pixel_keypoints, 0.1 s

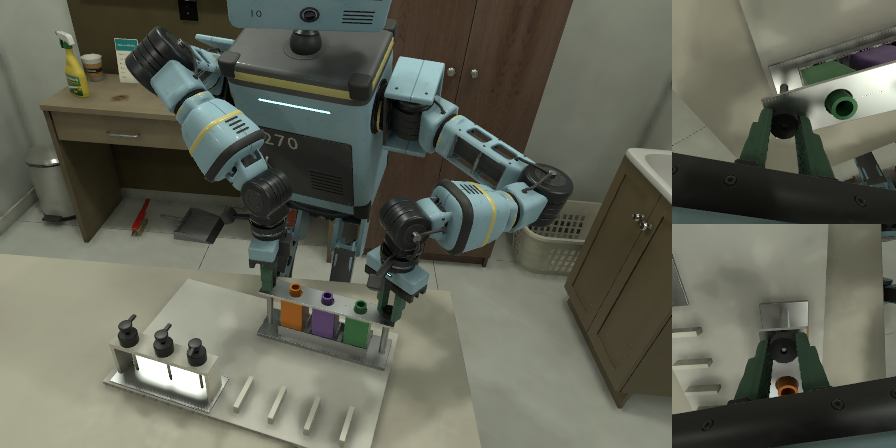R -136 113 970, -6 81 58, 13 -57 81, 25. L 104 167 921, -6 81 58, -69 -46 57, 25. Base. Camera 807, 6 -81 -58

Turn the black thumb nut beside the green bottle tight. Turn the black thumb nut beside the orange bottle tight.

R432511500435596495431567505 L560557500538620495567635505
